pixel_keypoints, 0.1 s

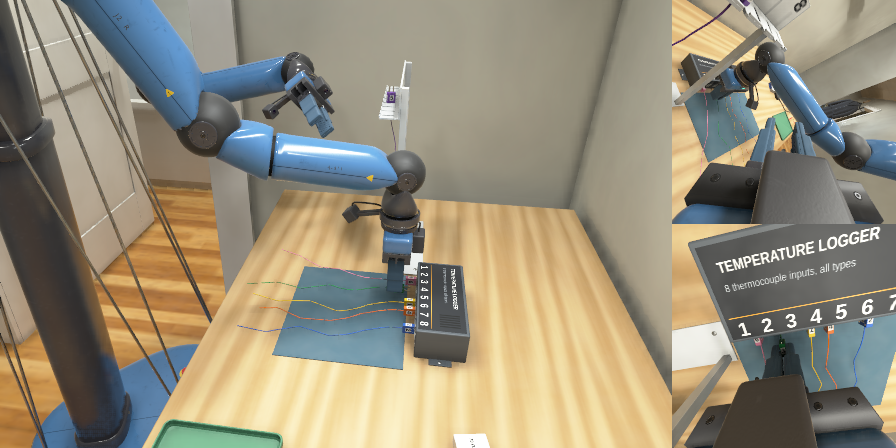R 110 110 957, 0 87 50, -15 49 -86, 7. L -30 -190 971, 25 66 -71, -58 -49 -65, 26. Base. Camera 609, 0 -87 -50

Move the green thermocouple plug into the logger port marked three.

R562509487559588485558597490 L471305500477339500492361500
